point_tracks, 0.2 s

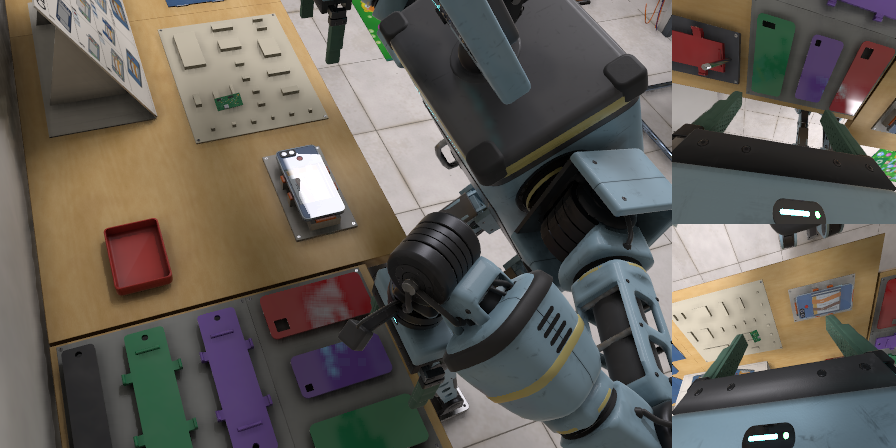R -26 -302 1020, -9 61 79, 35 76 -55, 110. L 76 161 794, -9 61 79, -35 -76 55, 110. Base. Camera 867, 9 -61 -79
0: (324.6, -39.6, 0.926)
1: (304.8, 7.4, 1.056)
2: (332.9, 56.7, 0.985)
10: (415.6, 304.0, 0.700)
11: (376.1, 310.0, 0.830)
12: (419.3, 402.3, 0.759)
base: (0.000, 0.000, 0.000)

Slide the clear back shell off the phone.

0: (324.7, -39.1, 0.926)
1: (305.1, 7.8, 1.056)
2: (332.9, 57.2, 0.985)
